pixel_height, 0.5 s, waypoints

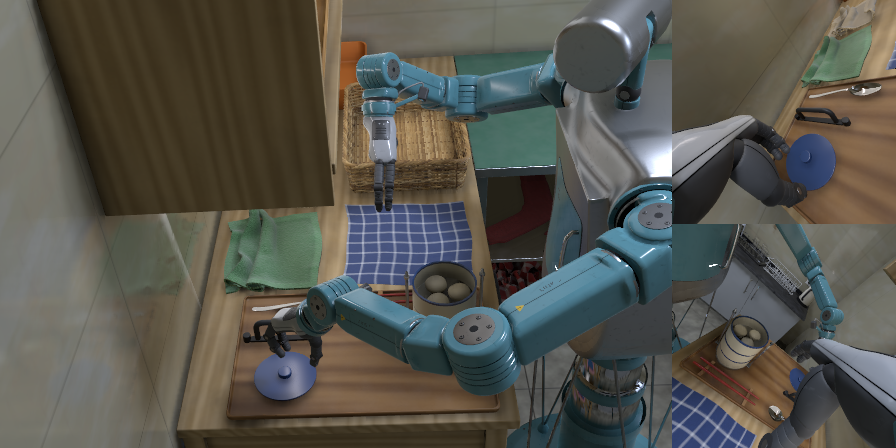R 29 968 1305, 0 100 0, -10 0 -99, 96, tips 15 -31 112, 21 124 112, 4 124 113. L -150 1113 1010, 0 100 0, 85 0 -53, 48, tips 15 -15 125, 22 -78 125, 4 -79 125. Base. Camera 1221, -5 63 78, 100 7 0

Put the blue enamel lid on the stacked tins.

R386185253t500500500i500501499m500501500 L283357063500478501498t500499500i500501500m500501500 B500500500
